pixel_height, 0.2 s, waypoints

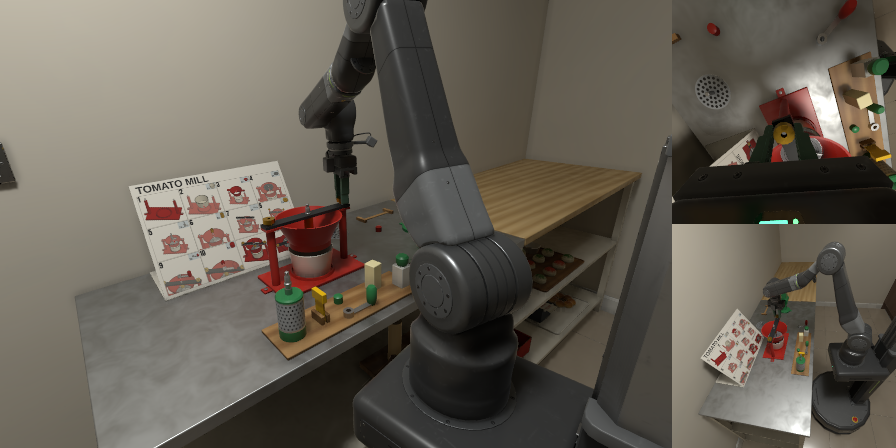R 4 283 931, 0 100 1, 36 1 -93, 28. Base. Camera 475, -2 36 93, 100 4 0

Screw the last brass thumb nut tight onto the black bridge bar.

R341197192500554500472 B500500500
